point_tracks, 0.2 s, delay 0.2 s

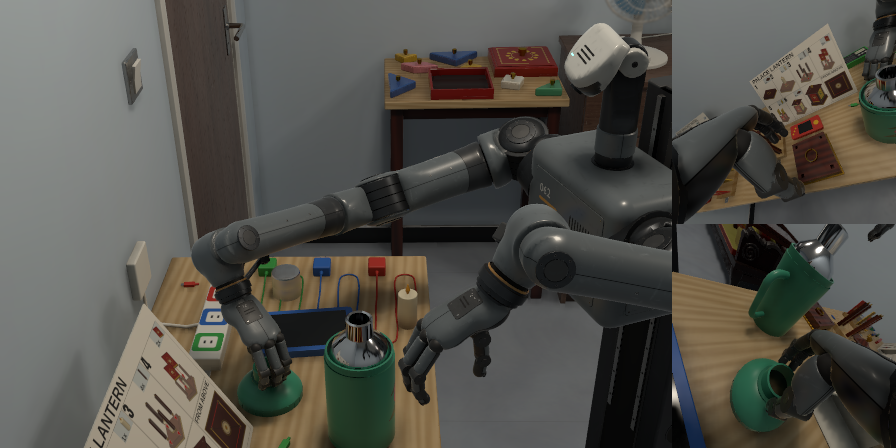R -121 251 1502, 4 86 51, 59 39 -70, 53, tips 17 11 123, 27 79 125, 6 81 125, -16 81 121. L 144 193 1103, 5 86 50, 97 -16 18, 70, tips 17 -4 123, 28 -90 125, 6 -90 125, -16 -90 121. Camera 1818, -4 -86 -51
0: (260.5, 310.5, 1.441)
1: (255.6, 354.9, 1.528)
2: (277.8, 375.9, 1.477)
3: (0.017, 0.011, 0.123)
4: (0.027, 0.079, 0.125)
5: (0.006, 0.081, 0.125)
6: (-0.016, 0.081, 0.121)
10: (448.3, 296.3, 1.043)
11: (479.4, 365.8, 1.111)
12: (413.4, 378.9, 1.095)
13: (0.017, -0.004, 0.123)
14: (0.028, -0.090, 0.125)
15: (0.006, -0.090, 0.125)
16: (-0.016, -0.090, 0.121)

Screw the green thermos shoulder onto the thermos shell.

0: (261.0, 310.7, 1.441)
1: (256.9, 356.0, 1.526)
2: (277.4, 375.3, 1.479)
3: (0.017, 0.010, 0.123)
4: (0.026, 0.075, 0.125)
5: (0.006, 0.073, 0.125)
6: (-0.015, 0.073, 0.121)
10: (448.5, 296.6, 1.042)
11: (479.6, 366.1, 1.111)
12: (413.4, 379.3, 1.095)
13: (0.017, -0.003, 0.124)
14: (0.027, -0.090, 0.125)
